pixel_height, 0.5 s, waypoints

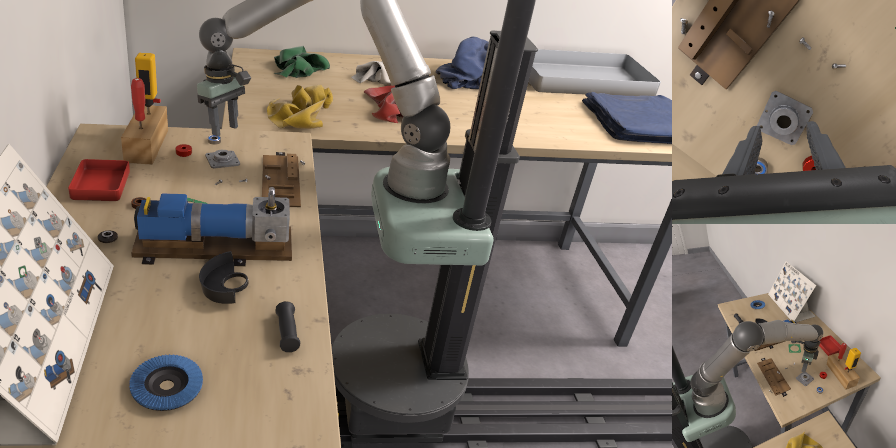R -210 749 1524, 8 100 -4, -61 2 -79, 48. Camera 847, 5 55 83, 100 -8 0

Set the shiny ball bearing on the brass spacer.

R213122053505505509500
